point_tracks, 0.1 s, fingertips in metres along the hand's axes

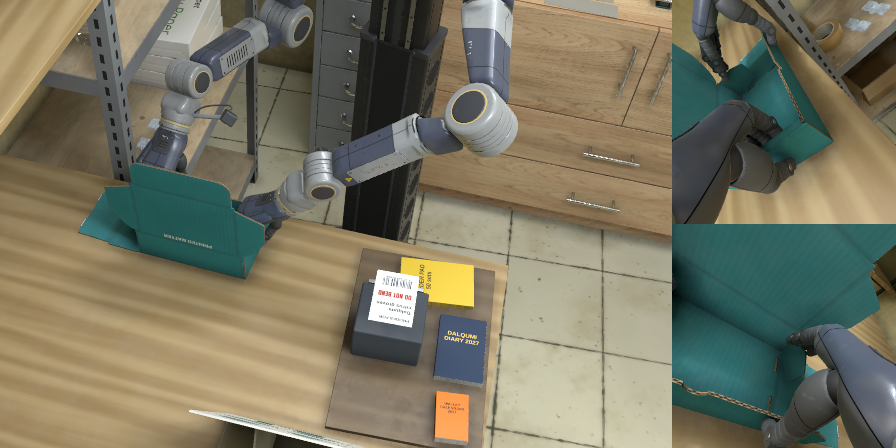R -324 -47 1721, -8 75 65, -40 58 -71, 96, tips 12 1 121, 22 113 121, -4 122 122, -14 115 119, -31 112 97. L -145 28 1704, -8 71 70, 96 25 -14, 4, tips 16 -42 123, 21 -60 124, 3 -61 124, -12 -62 120, -28 -62 109. Base. Camera 2174, 6 -67 -74
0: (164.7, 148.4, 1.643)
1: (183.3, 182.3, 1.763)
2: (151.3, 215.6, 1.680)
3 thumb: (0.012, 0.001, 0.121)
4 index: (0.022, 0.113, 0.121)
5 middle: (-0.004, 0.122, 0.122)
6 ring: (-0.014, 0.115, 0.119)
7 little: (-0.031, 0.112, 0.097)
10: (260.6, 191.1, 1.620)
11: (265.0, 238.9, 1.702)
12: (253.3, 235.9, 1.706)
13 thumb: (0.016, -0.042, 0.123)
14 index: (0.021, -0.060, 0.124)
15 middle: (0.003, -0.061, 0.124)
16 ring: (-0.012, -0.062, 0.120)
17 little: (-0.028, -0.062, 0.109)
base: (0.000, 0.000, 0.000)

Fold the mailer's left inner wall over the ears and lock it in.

0: (164.4, 151.2, 1.646)
1: (183.2, 184.5, 1.764)
2: (153.9, 216.5, 1.690)
3 thumb: (0.012, 0.004, 0.121)
4 index: (0.022, 0.114, 0.121)
5 middle: (-0.004, 0.110, 0.126)
6 ring: (-0.013, 0.116, 0.118)
7 little: (-0.031, 0.111, 0.097)
10: (257.9, 192.7, 1.624)
11: (264.2, 240.6, 1.705)
12: (254.3, 238.3, 1.708)
13 thumb: (0.019, -0.067, 0.110)
14 index: (0.020, -0.045, 0.118)
15 middle: (0.004, -0.051, 0.120)
16 ring: (-0.012, -0.060, 0.120)
17 little: (-0.027, -0.060, 0.109)
